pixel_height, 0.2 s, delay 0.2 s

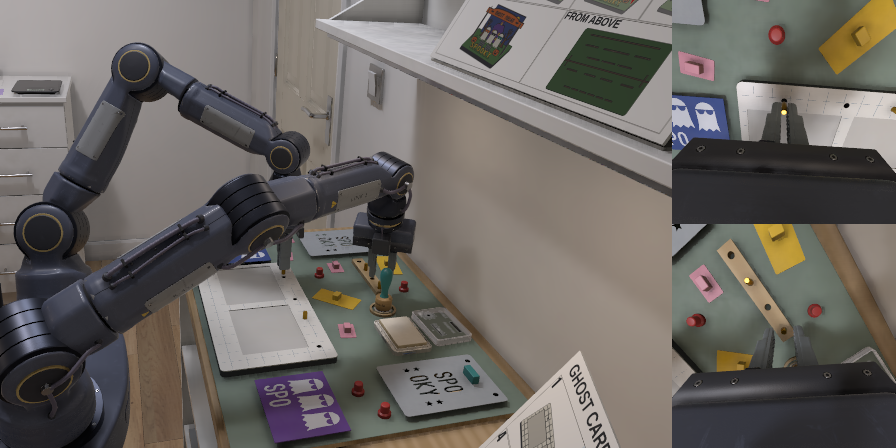R 128 570 1137, 5 97 25, 98 0 -21, 24. L -65 569 1151, 0 100 0, 30 0 -95, 7. Base. Camera 626, 3 39 92, 100 -7 0

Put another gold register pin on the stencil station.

R380273051 L283262054500500500499 B500500500
